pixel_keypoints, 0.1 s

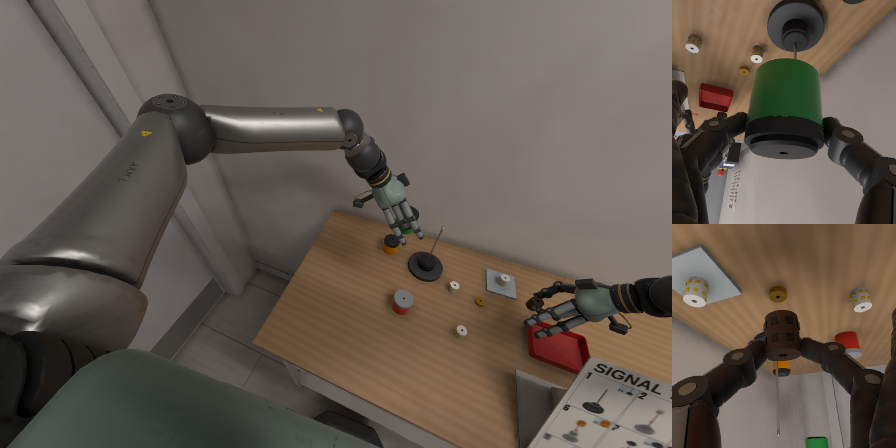R 536 205 663, -46 30 84, -60 59 -54, 21, tips 0 -21 145, 23 85 143, 0 18 146, -23 89 140. L 192 -23 690, 58 57 59, 4 -74 67, 51, tips 0 36 145, 23 -78 145, 0 -33 146, -23 -77 145. Base. Camera 777, 0 -68 -74

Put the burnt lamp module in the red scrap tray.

R777640503714634496714645508t500519493i500500500m500473487r500500500 L549443500567476493571497507t500480495i500500500m500531490r500500500 B500500500
